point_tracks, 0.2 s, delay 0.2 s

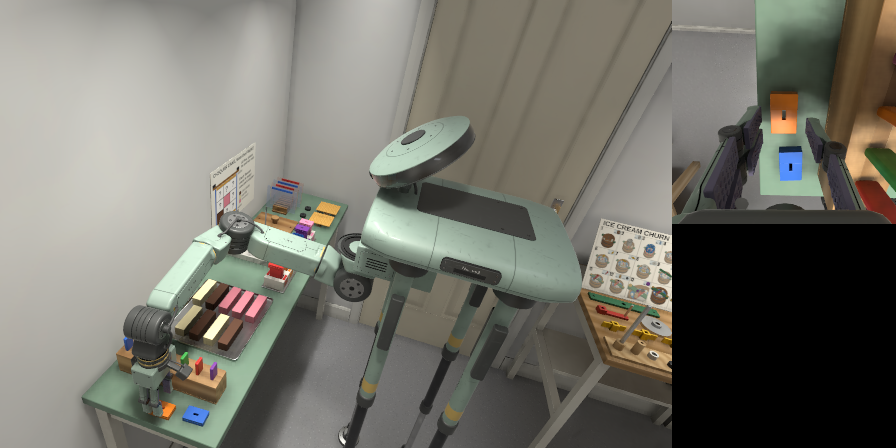R -415 409 920, -14 83 53, 23 -50 84, 46. Base. Camera 947, 14 -84 -53
0: (154.0, 363.4, 0.856)
1: (150.7, 408.4, 0.892)
2: (167.7, 384.2, 0.947)
base: (0.000, 0.000, 0.000)

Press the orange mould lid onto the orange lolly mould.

0: (154.4, 366.0, 0.861)
1: (151.1, 410.7, 0.897)
2: (168.0, 386.5, 0.952)
